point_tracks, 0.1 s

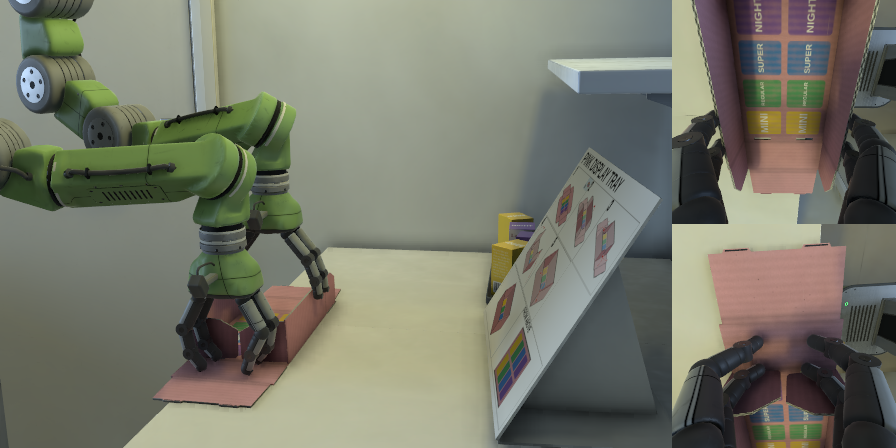R -141 178 1030, 3 98 21, -97 -3 25, 48, tips 18 -30 147, 18 34 146, -18 28 146, -18 -31 146. L -96 97 1203, 2 98 21, -97 -3 24, 126, tips 18 74 145, 18 -75 145, -18 -75 145, -18 74 145. Base. Camera 405, -2 -98 -21
0: (223.9, 269.8, 1.004)
1: (253.2, 358.5, 1.021)
2: (205.7, 355.0, 1.038)
3: (0.018, -0.030, 0.147)
4: (0.018, 0.034, 0.146)
5: (-0.018, 0.028, 0.146)
6: (-0.018, -0.031, 0.146)
10: (269.8, 209.5, 1.177)
11: (229.0, 283.0, 1.220)
12: (318.4, 287.5, 1.185)
13: (0.018, 0.074, 0.145)
14: (0.018, -0.075, 0.145)
15: (-0.018, -0.075, 0.145)
16: (-0.018, 0.074, 0.145)
base: (0.000, 0.000, 0.000)

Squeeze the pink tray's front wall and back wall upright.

0: (216.2, 270.5, 0.993)
1: (244.4, 360.4, 1.009)
2: (199.3, 356.9, 1.026)
3: (0.019, -0.030, 0.147)
4: (0.018, 0.030, 0.148)
5: (-0.018, 0.032, 0.147)
6: (-0.018, -0.030, 0.146)
10: (270.2, 210.9, 1.177)
11: (231.8, 284.5, 1.220)
12: (316.4, 288.7, 1.186)
13: (0.018, 0.060, 0.149)
14: (0.018, -0.052, 0.151)
15: (-0.018, -0.055, 0.150)
16: (-0.018, 0.053, 0.150)
